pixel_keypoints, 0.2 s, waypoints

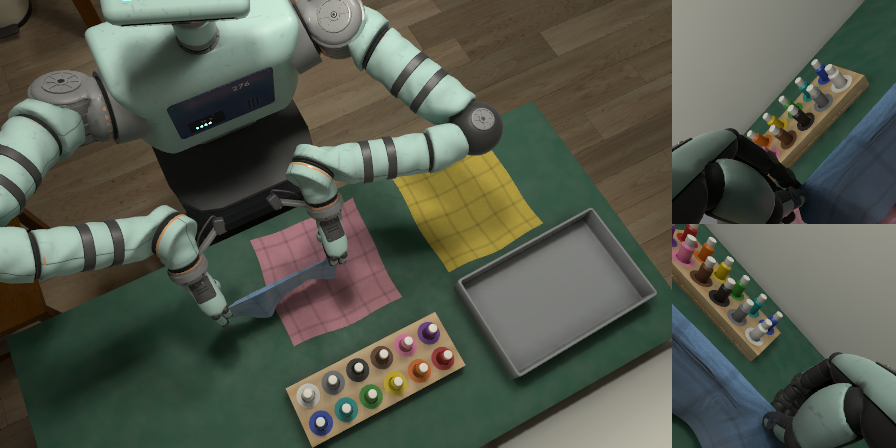R -209 153 1011, -1 35 94, 46 83 -31, 0, tips 17 39 101, 18 49 105, 7 48 105. L -8 59 1051, -1 36 93, -46 -83 31, 0, tips 17 -38 103, 19 -47 106, 4 -32 99. Base. Camera 1152, 1 -36 -93

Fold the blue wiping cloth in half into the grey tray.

R371602499381618499385632499t501528481i498475486m497488494 L498511501496537501500550501t502469479i497528484m500500500 B500543500
